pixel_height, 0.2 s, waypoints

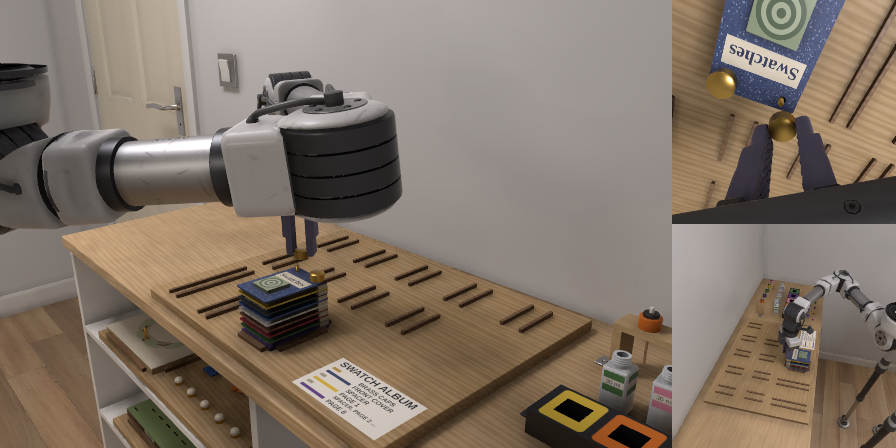R -59 324 861, 2 100 6, -96 0 28, 21. Base. Camera 448, -1 32 95, 100 2 0

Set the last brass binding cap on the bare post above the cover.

R300246124500500500479 B500500500
